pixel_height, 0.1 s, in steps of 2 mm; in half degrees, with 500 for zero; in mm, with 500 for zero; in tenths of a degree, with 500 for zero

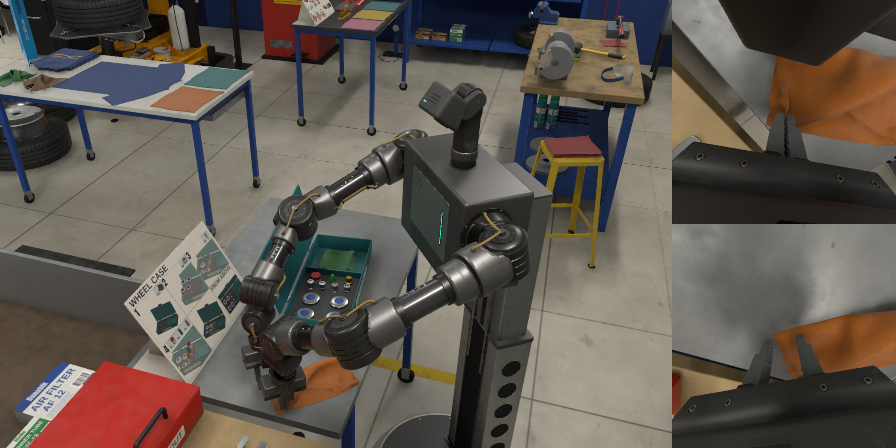R -208 1310 1229, 6 98 -16, 94 0 35, 33. L -160 1309 1152, -6 99 16, 93 0 36, 3. Base. Camera 2168, -1 54 84, 100 2 0

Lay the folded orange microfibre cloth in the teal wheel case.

R267382427 L282404428500500500502 B500500500
